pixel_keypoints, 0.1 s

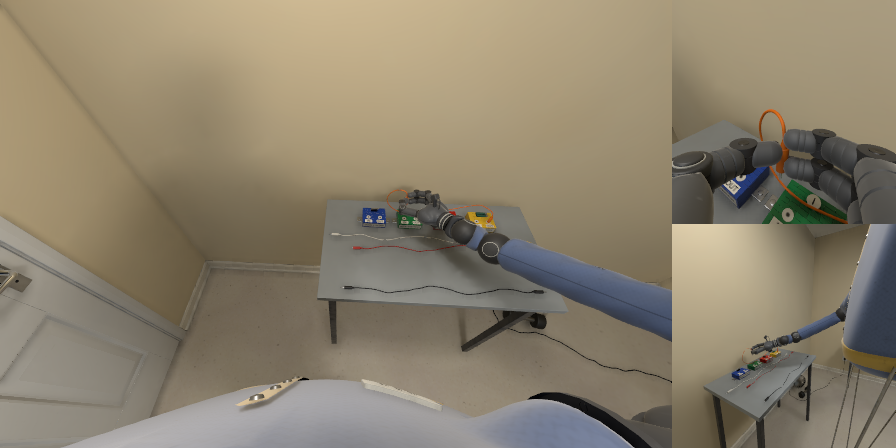R 270 -97 1010, -47 -46 75, 87 -39 30, 1, tips 0 -13 159, 15 9 160, -15 11 161. Base. Camera 901, -1 -60 -80

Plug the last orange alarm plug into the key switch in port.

R588495526570467522572466518t500522483i500483489m500481489
